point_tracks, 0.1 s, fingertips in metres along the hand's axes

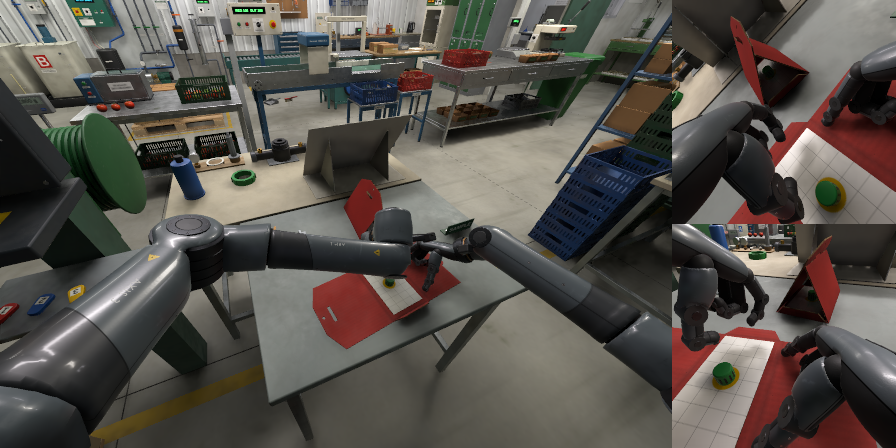R 217 134 701, -53 78 33, -39 -57 72, 72, tips 17 -15 121, 29 103 124, 6 44 74, -13 41 66. L 116 107 683, 3 82 57, 18 55 -81, 29, tips 17 -15 108, 27 -78 109, 6 -43 74, -13 -40 66. Base. Camera 1395, 0 -75 -66
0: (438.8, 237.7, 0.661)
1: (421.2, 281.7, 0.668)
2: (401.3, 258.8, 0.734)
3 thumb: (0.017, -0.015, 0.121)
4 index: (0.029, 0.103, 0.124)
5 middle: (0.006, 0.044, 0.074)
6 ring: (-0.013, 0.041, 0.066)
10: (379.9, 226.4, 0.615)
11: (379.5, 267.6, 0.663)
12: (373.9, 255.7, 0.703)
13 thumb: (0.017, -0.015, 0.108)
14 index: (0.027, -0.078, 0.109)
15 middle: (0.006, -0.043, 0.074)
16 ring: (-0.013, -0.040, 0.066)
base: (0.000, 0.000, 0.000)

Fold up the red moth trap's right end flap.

0: (437.1, 242.8, 0.672)
1: (418.9, 284.4, 0.683)
2: (402.2, 265.4, 0.739)
3 thumb: (0.007, -0.007, 0.121)
4 index: (0.028, 0.090, 0.127)
5 middle: (0.006, 0.044, 0.075)
10: (372.7, 219.4, 0.655)
11: (372.9, 258.9, 0.702)
12: (367.9, 248.1, 0.742)
14 index: (0.026, -0.078, 0.109)
15 middle: (0.006, -0.043, 0.075)
